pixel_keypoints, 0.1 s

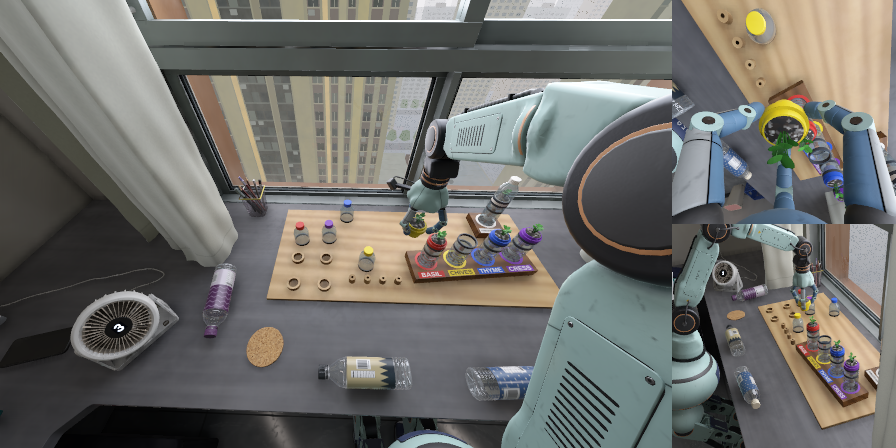R 222 4 621, 0 67 74, 82 -42 38, 51, tips 0 -33 146, 29 17 146, -30 17 146. Base. Camera 691, 0 -67 -74

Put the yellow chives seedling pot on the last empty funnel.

R614437466589497474603484467t500506498i494496498m506497498
